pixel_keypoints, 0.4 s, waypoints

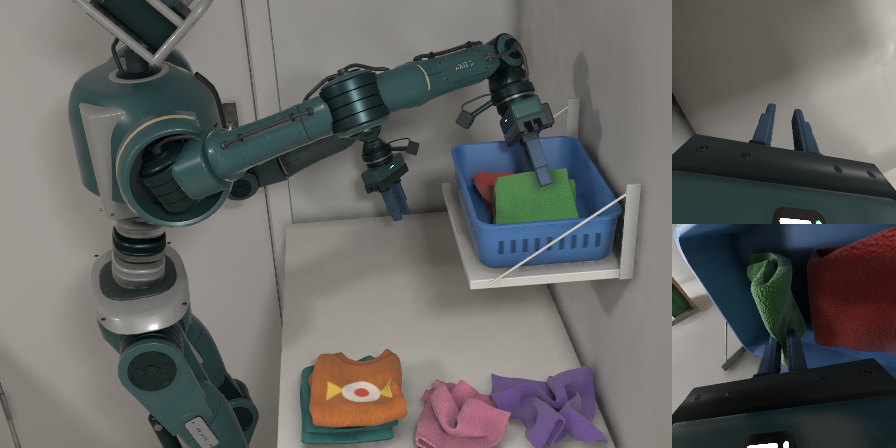R 325 -70 1466, 30 94 -13, 1 13 99, 10. L 143 -27 2073, 37 89 25, -55 43 -72, 24. Base. Camera 1845, -8 -88 -48

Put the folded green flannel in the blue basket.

R678329506704432510701435506 L544408500 B500500500
